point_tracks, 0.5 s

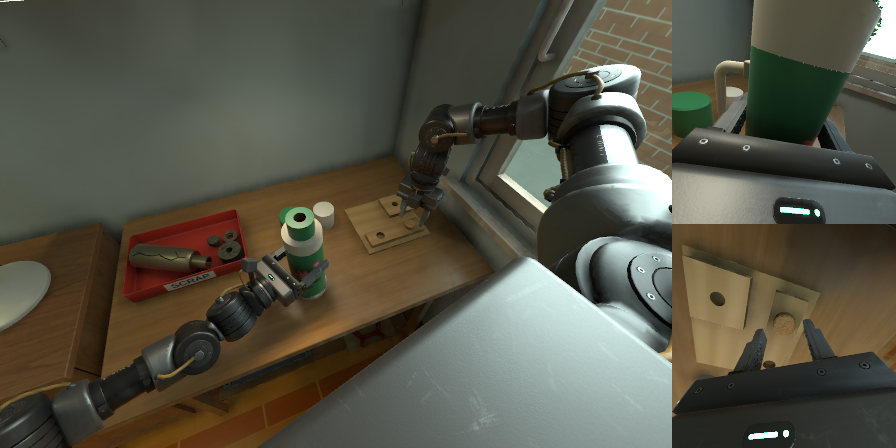R 225 -20 800, 0 65 76, 79 46 -40, 52. L -60 69 633, 70 -55 46, 71 53 -46, 82. Base. Camera 657, 0 -65 -76
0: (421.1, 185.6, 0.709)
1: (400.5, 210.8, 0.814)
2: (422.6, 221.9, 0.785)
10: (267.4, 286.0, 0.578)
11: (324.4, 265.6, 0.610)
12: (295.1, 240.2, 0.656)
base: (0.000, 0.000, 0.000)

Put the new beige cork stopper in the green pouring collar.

0: (419.4, 190.0, 0.719)
1: (399.3, 214.3, 0.824)
2: (421.0, 225.4, 0.796)
10: (267.4, 285.9, 0.579)
11: (322.8, 264.2, 0.612)
12: (296.3, 241.2, 0.655)
